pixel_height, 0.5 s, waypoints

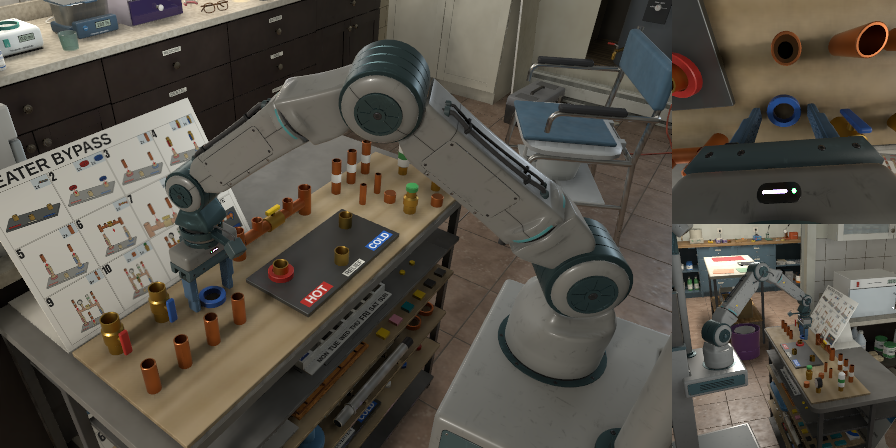R -208 671 735, 0 100 0, -60 0 -80, 67. Base. Camera 696, 1 58 82, 100 -2 0

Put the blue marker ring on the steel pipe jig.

R211293021500499501460 B500500500
